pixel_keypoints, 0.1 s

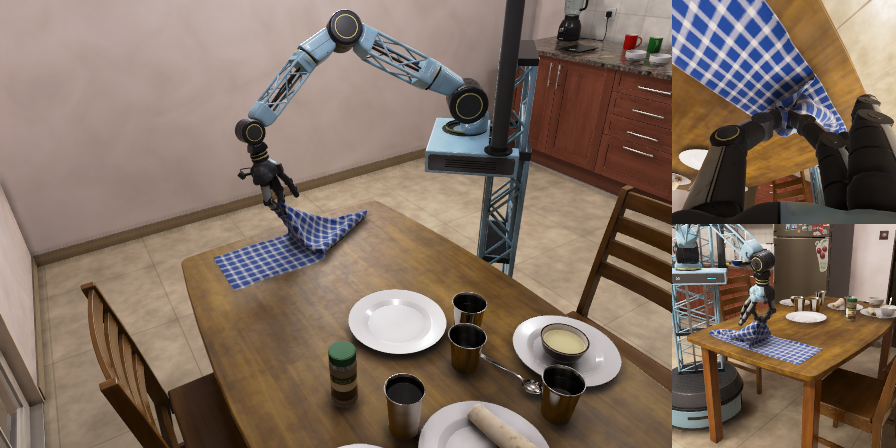R -200 -63 1759, 29 86 42, 27 -49 83, 0, tips 0 -14 177, 30 102 174, 0 9 180, -30 94 176. Camera 968, -5 -87 -50

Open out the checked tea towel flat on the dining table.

R435415487446464487448460487t500518492i500507495m500473486r500500500
